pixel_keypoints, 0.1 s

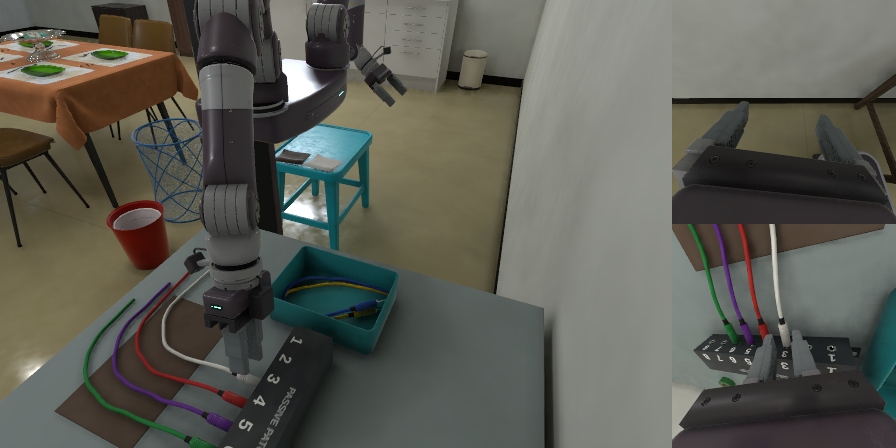R -131 195 567, 2 96 29, 37 -28 89, 24. L 219 -460 1400, 71 70 8, -51 59 -62, 94. Base. Camera 559, 0 -81 -59

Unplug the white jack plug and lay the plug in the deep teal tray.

R403605512402728511419701510 L536272500 B500500500
